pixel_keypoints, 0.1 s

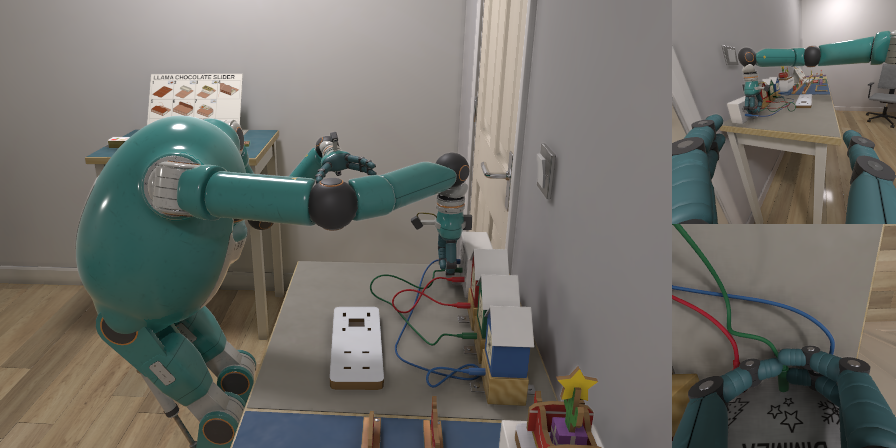R 250 105 1347, 4 93 37, 8 -37 93, 0, tips 0 -10 131, 12 3 129, -12 9 131. L 26 -133 1635, 22 42 -88, -97 22 -14, 126, tips 0 75 145, 12 -74 147, -12 -74 147. Base. Camera 623, -2 -93 -37

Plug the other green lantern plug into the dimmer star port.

R616496499615574499614568499t500520484i500488492m500482489 L500403500484433500535418500 B500500500
